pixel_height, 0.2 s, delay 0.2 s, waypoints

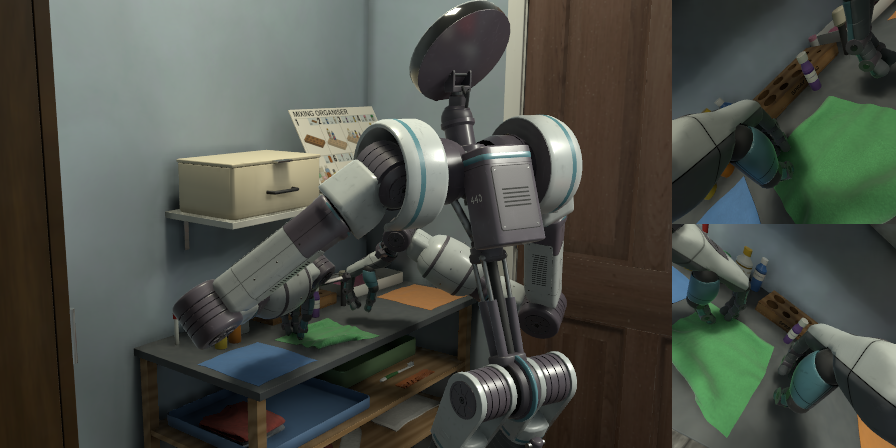R 75 649 2145, 1 100 1, -80 0 59, 24, tips 21 36 153, 30 80 155, 6 81 154. L -109 696 2045, -6 100 5, 51 7 -86, 19, tips 22 -39 152, 30 -78 154, 6 -79 154. Base. Camera 718, 0 19 98, 100 0 0

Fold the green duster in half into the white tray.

R360303068499500499499i500499500m500499500 L295330022500500500505t499504501i500497501m500499501 B500500500
